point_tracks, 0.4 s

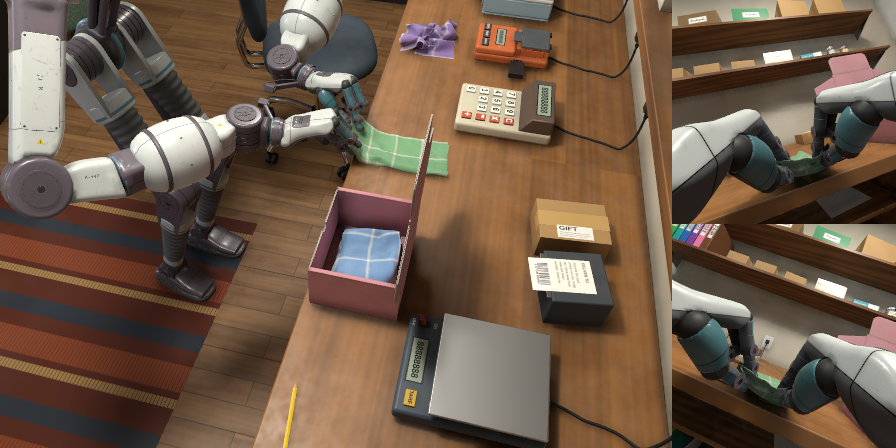R 37 -184 1435, 72 39 57, 69 -34 -64, 0, tips 14 52 153, 25 65 155, 9 55 79. L 54 -240 1484, 52 85 10, -68 34 65, 0, tips 22 -46 154, 30 -63 155, 9 -55 79. Base. Camera 1743, 0 -66 -75
0: (313.1, 118.8, 1.366)
1: (348.0, 145.9, 1.441)
2: (354.1, 142.3, 1.429)
3: (0.014, 0.052, 0.153)
4: (0.025, 0.065, 0.155)
5: (0.009, 0.055, 0.079)
10: (331.6, 80.0, 1.472)
11: (354.3, 125.3, 1.490)
12: (360.2, 121.6, 1.478)
13: (0.022, -0.046, 0.154)
14: (0.030, -0.063, 0.155)
15: (0.009, -0.055, 0.079)
base: (0.000, 0.000, 0.000)

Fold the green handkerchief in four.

0: (326.1, 104.8, 1.327)
1: (357.1, 135.2, 1.410)
2: (364.0, 132.0, 1.398)
3: (0.023, 0.069, 0.147)
4: (0.029, 0.046, 0.147)
5: (0.009, 0.056, 0.079)
10: (345.4, 64.8, 1.437)
11: (363.2, 113.8, 1.459)
12: (369.8, 110.7, 1.447)
13: (0.023, -0.066, 0.147)
14: (0.029, -0.045, 0.147)
